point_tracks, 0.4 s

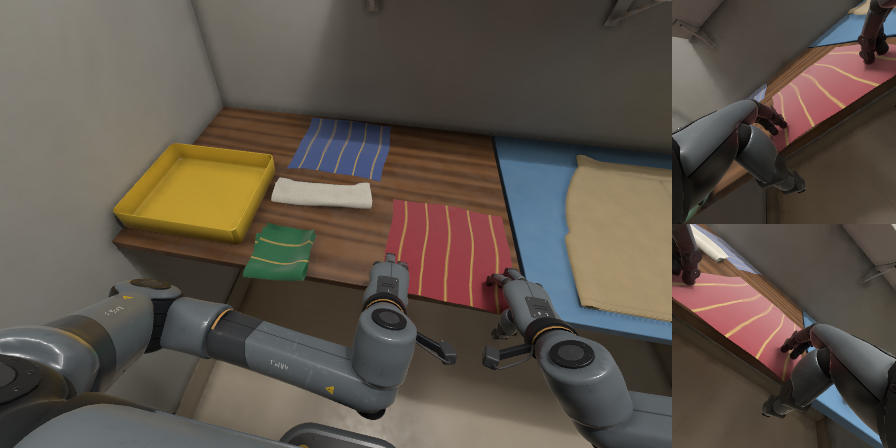R 307 159 575, 7 39 92, 19 -91 37, 80, tips 17 -2 124, 28 95 125, 6 94 124, -13 40 67. L 108 136 592, 7 41 91, -18 90 -39, 80, tips 17 1 124, 28 -95 124, 6 -95 125, -13 -40 66. Base. Head 11 50. Camera 547, 0 -64 -77
0: (529.0, 295.9, 0.465)
1: (496.4, 333.7, 0.557)
2: (495.9, 280.9, 0.594)
3: (0.017, -0.002, 0.124)
4: (0.028, 0.095, 0.125)
5: (0.006, 0.094, 0.124)
6: (-0.013, 0.040, 0.067)
10: (397.2, 277.3, 0.483)
11: (387.1, 318.3, 0.573)
12: (392.5, 267.9, 0.612)
13: (0.017, 0.001, 0.124)
14: (0.028, -0.095, 0.124)
15: (0.006, -0.095, 0.125)
16: (-0.013, -0.040, 0.066)
base: (0.000, 0.000, 0.000)
head: (0.199, 0.881)

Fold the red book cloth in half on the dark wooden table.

0: (527.6, 315.8, 0.461)
1: (493.7, 340.6, 0.565)
2: (496.1, 287.1, 0.589)
3: (0.017, -0.001, 0.124)
5: (0.006, 0.095, 0.125)
6: (-0.014, 0.040, 0.067)
10: (394.4, 299.5, 0.477)
11: (385.7, 327.7, 0.579)
12: (391.4, 276.2, 0.604)
14: (0.028, -0.095, 0.125)
15: (0.006, -0.093, 0.125)
16: (-0.013, -0.039, 0.066)
